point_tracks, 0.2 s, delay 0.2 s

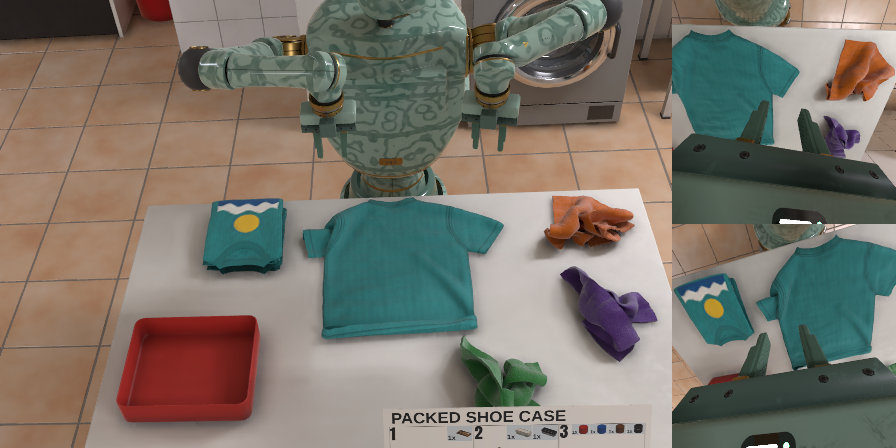R -8 -155 1829, 8 67 74, 100 -3 -8, 40. L 319 -169 1814, 8 67 74, 97 12 -21, 40. Base. Camera 1455, -8 -71 -71
0: (326.4, 106.2, 1.741)
1: (317.2, 150.4, 1.832)
2: (345.5, 149.3, 1.827)
10: (490.4, 97.7, 1.726)
11: (501.8, 143.6, 1.808)
12: (472.8, 140.7, 1.820)
base: (0.000, 0.000, 0.000)

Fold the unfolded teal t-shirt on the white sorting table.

0: (326.5, 106.5, 1.740)
1: (317.3, 150.6, 1.831)
2: (345.5, 149.5, 1.827)
10: (490.5, 98.1, 1.725)
11: (501.9, 143.9, 1.808)
12: (472.9, 141.1, 1.820)
base: (0.038, 0.031, 0.000)
